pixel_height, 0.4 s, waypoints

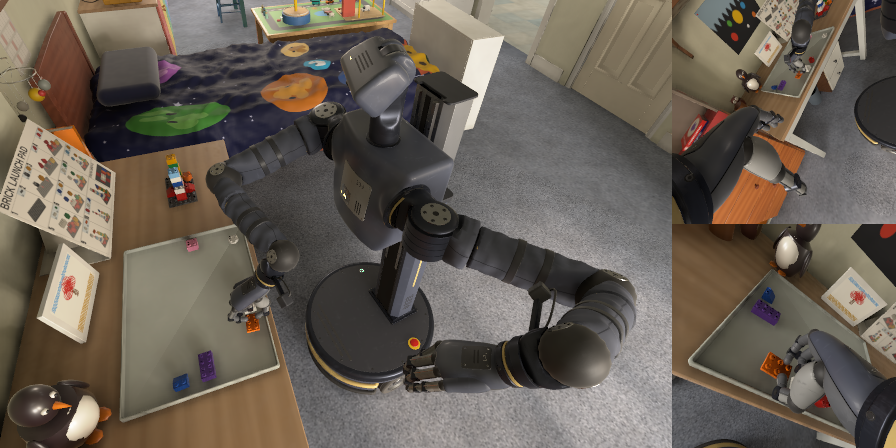R -201 855 445, 2 100 -5, -95 0 -30, 8, tips 18 31 106, 18 63 108, 7 44 64, -10 41 57, -22 41 52. L 194 618 221, 0 100 0, 96 0 -27, 96, tips 15 12 123, 21 -106 124, 4 -106 125, -13 -107 122, -28 -104 102. Base. Camera 902, 1 74 67, 100 -2 0

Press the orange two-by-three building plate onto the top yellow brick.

R236285093500499500496t500502499i501497499m500500503r500501502l500500502 L445374284 B500500500
